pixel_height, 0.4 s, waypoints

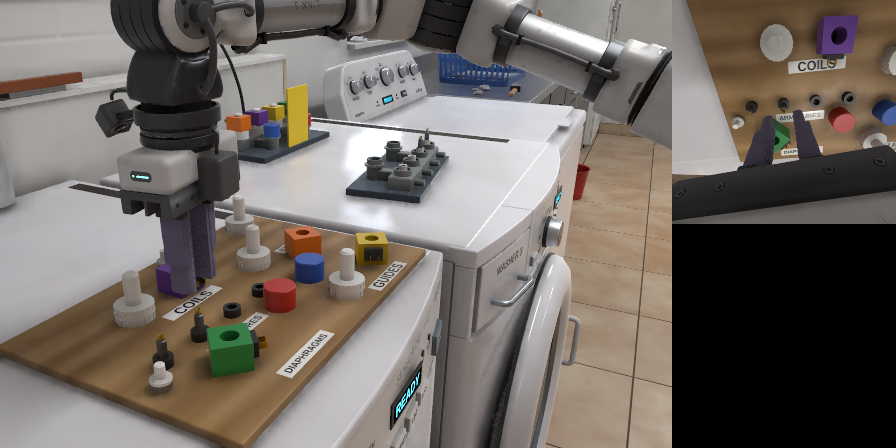R -129 238 491, 1 100 0, 34 -1 94, 23. Base. Camera 317, 0 36 93, 100 0 0

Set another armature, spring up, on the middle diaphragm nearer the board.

R197307042500500500500 B500500500
